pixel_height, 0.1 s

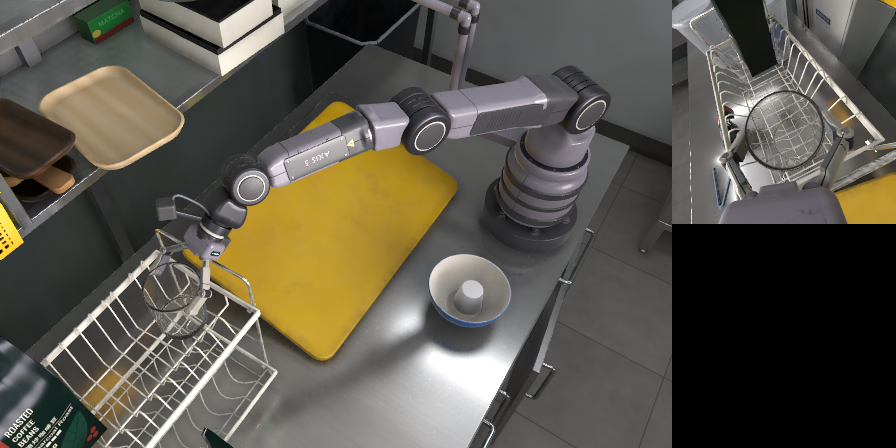R -242 724 449, -57 64 -52, -67 1 74, 82. Camera 1034, 0 78 62, 100 0 0

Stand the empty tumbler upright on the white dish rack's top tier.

R172291307500500500490
